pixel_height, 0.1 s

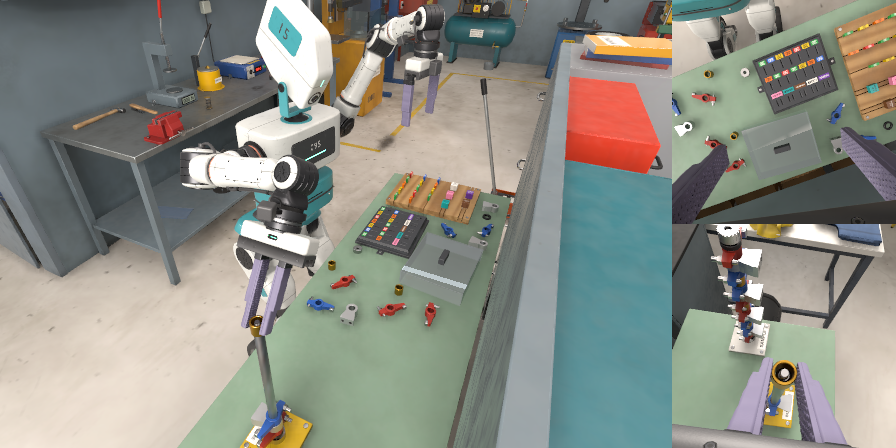R -135 528 451, -26 81 -53, -90 0 44, 26. L 243 417 1145, 0 100 0, 64 0 77, 128. Base. Camera 917, 0 58 82, 100 0 0

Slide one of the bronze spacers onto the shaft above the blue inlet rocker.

R259337352500500500474 B500500500
